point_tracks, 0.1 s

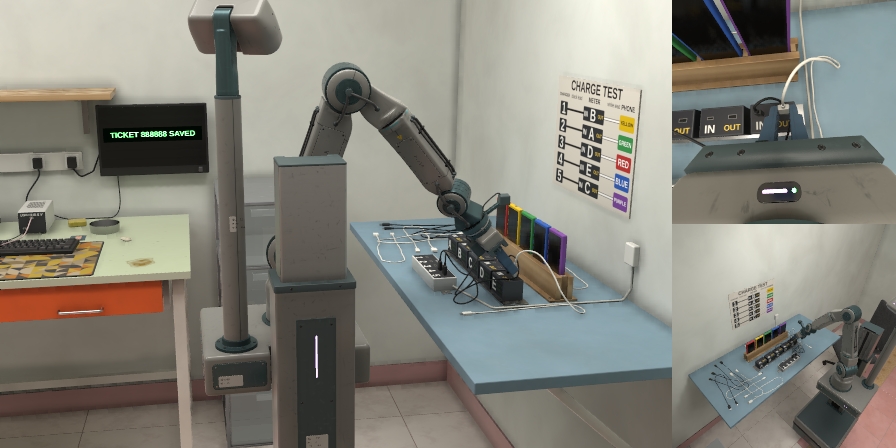R 407 100 1930, 63 71 30, 18 25 -95, 15. Base. Camera 670, 0 -97 -25
0: (479.5, 229.5, 1.894)
1: (506.5, 263.9, 1.947)
2: (512.1, 268.3, 1.914)
base: (0.000, 0.000, 0.000)

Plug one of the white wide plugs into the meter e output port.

0: (479.5, 234.4, 1.896)
1: (507.4, 269.7, 1.943)
2: (510.6, 272.3, 1.924)
